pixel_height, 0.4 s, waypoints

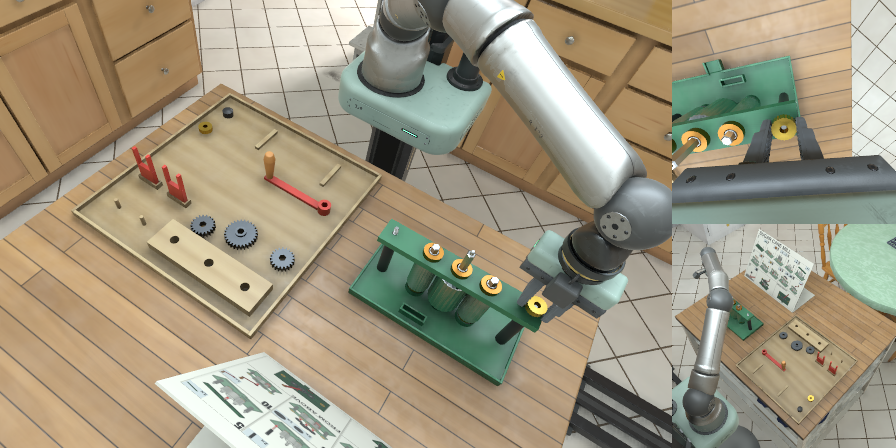R 357 569 286, 0 100 -1, 77 0 -63, 28. Base. Camera 718, 8 81 58, 99 -10 0

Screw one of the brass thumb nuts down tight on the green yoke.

R536304148500606500472 B500500500
